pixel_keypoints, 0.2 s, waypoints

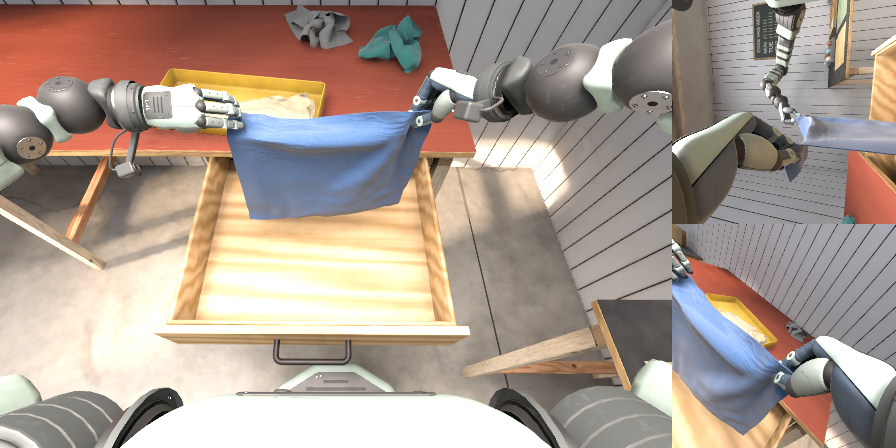R 119 -153 485, -41 40 82, -25 -91 32, 0, tips 12 38 103, 19 43 106, 3 38 106, -11 38 102. L -152 -154 485, 68 -12 72, -74 -9 67, 0, tips 14 -33 105, 18 -45 106, 3 -39 105, -11 -39 103. Base. Head 0 60. Camera 1434, 0 -50 -87

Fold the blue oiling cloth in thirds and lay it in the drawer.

R631274552t506533477i496476486m502488491r500500500 L320352549t505457471i496528484m501511493r500500500 E500499
